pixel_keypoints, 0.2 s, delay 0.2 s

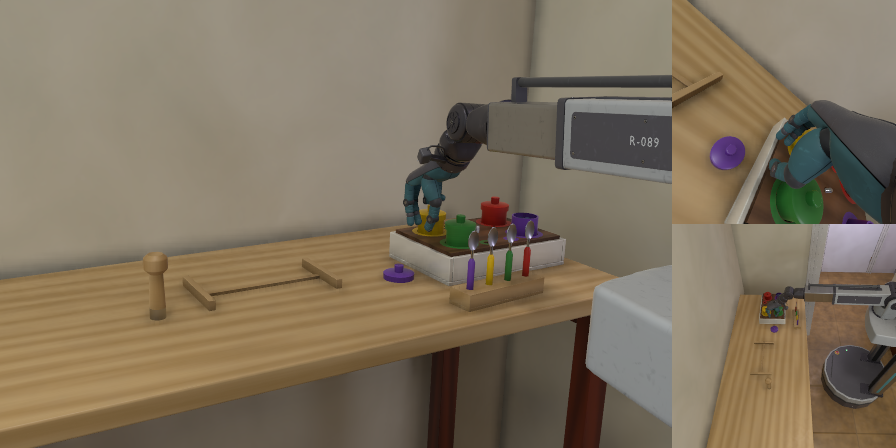R 162 -5 1418, -2 96 27, -48 -25 84, 30, tips 15 25 122, 24 70 123, 6 70 123, -9 31 78, -19 32 70. Base. Camera 464, 2 -97 -26

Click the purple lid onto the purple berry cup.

R566445483571544481554533485t500500500i500500500m500499500r500499499l501500501 B500500500
